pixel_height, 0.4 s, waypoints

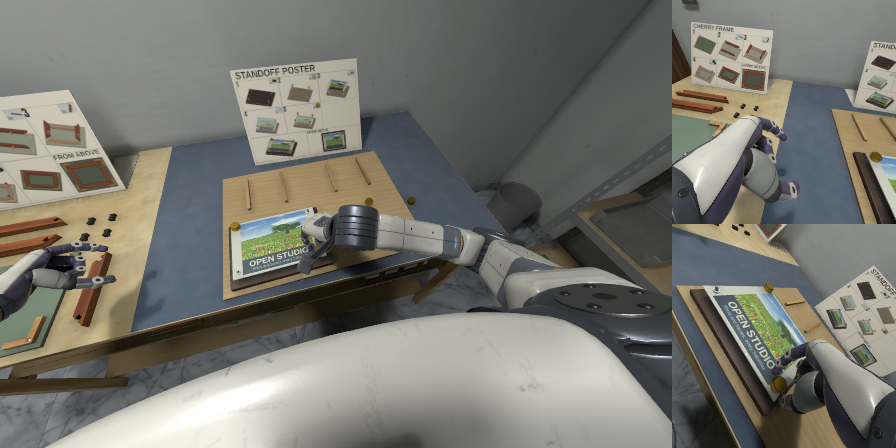R -45 516 273, 1 100 0, -68 0 73, 10, tips 0 29 124, 30 62 126, 7 45 69, -10 42 62, -21 41 56. L -485 434 190, 48 77 42, 66 0 -75, 38, tips 11 -9 124, 21 -88 125, 5 -36 72, -9 -34 63, -20 -35 59. Base. Head -15 56. Camera 584, 0 83 56, 100 0 0

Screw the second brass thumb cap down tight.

R317247068500500500490t510511499i495488497m500500500r500500500l500500500 L102264150500500500499t500500500i500501500m500500500r500501501l501500500 B500500500
